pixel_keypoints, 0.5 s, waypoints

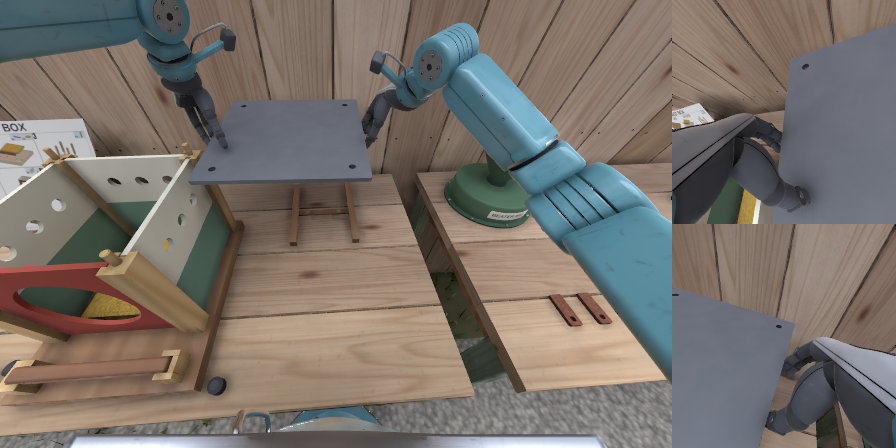R 69 -211 536, -45 59 67, 10 -71 69, 61, tips 9 11 124, 21 86 125, 6 87 125. L -259 -181 495, 23 78 58, 66 31 -69, 66, tips 15 -6 124, 23 -87 126, 7 -88 125. Base. Head 0 48. Camera 532, 0 -67 -74

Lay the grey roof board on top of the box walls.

R555239391520343398521320418t506497501i502500500m500500500 L323226396369338416361338407t500500500i503510499m500500500 B500500500
